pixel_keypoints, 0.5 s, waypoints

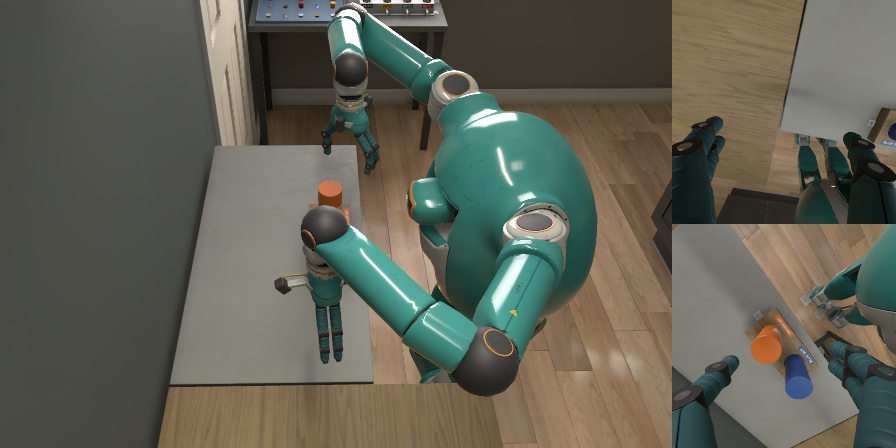R 30 -156 1410, 0 70 71, 84 38 -38, 99, tips 0 -59 146, 12 57 147, -12 57 147. L -20 173 1083, -1 71 71, -17 -70 69, 126, tips 0 75 145, 12 -74 147, -12 -74 147. Base. Camera 1119, 1 -70 -71

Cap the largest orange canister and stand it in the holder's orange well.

done
